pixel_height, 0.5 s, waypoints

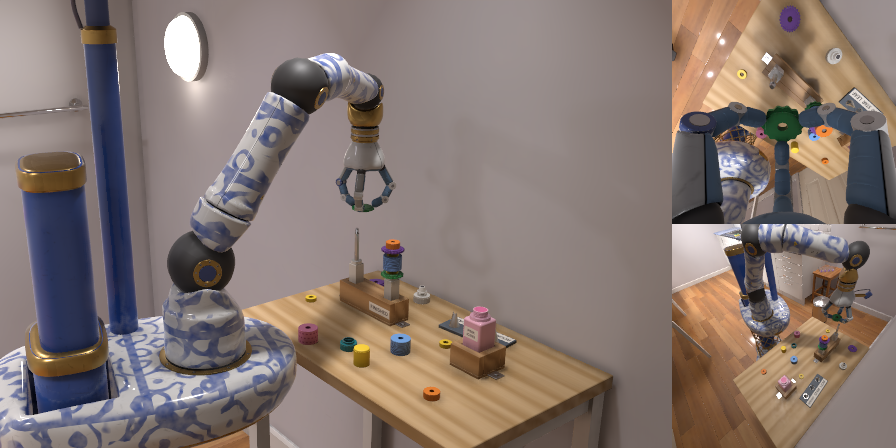R 62 492 1623, 0 100 1, 76 1 -65, 40, tips 0 -30 133, 24 12 133, -24 11 133. Base. Camera 725, 0 31 95, 100 0 0

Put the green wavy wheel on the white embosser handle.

R357201238500488500486t500506497i493495496m508496496
